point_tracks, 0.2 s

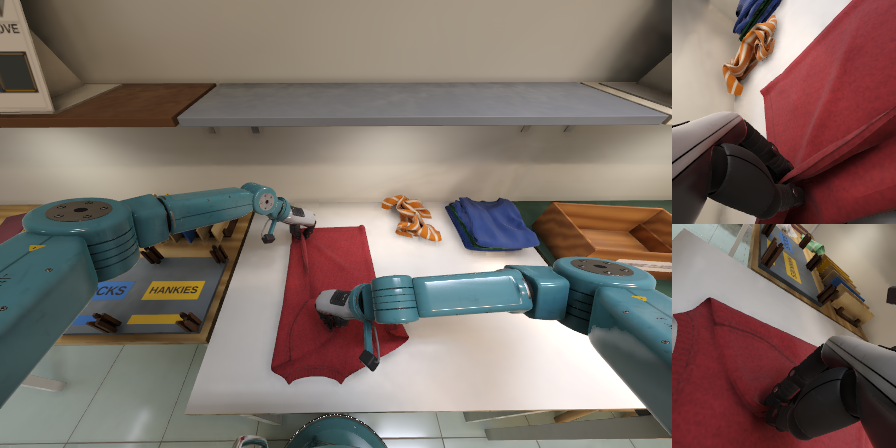R -6 227 520, 0 70 72, -87 -36 35, 0, tips 15 41 124, 23 52 126, 5 40 122. L -104 38 708, -12 57 81, -92 25 -31, 0, tips 15 -37 125, 20 -51 126, 6 -49 126. Base. Head 0 46. Camera 1339, 0 -70 -72
0: (331.5, 296.9, 0.434)
1: (336.0, 323.0, 0.516)
2: (328.6, 318.6, 0.523)
3: (0.015, 0.041, 0.124)
4: (0.023, 0.052, 0.126)
5: (0.005, 0.040, 0.122)
10: (301.9, 211.7, 0.610)
11: (298.9, 235.7, 0.705)
12: (305.0, 234.0, 0.711)
13: (0.015, -0.037, 0.125)
14: (0.020, -0.051, 0.126)
15: (0.006, -0.049, 0.126)
base: (0.000, 0.000, 0.000)
head: (-0.001, 0.799)

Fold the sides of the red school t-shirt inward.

0: (331.6, 296.5, 0.434)
1: (336.3, 323.0, 0.516)
2: (328.9, 318.6, 0.523)
3: (0.017, 0.049, 0.119)
4: (0.021, 0.048, 0.123)
5: (0.004, 0.052, 0.124)
10: (301.0, 211.3, 0.609)
11: (298.6, 235.5, 0.704)
12: (304.8, 233.6, 0.710)
13: (0.017, -0.049, 0.118)
14: (0.021, -0.049, 0.122)
15: (0.004, -0.053, 0.124)
head: (-0.001, 0.796)
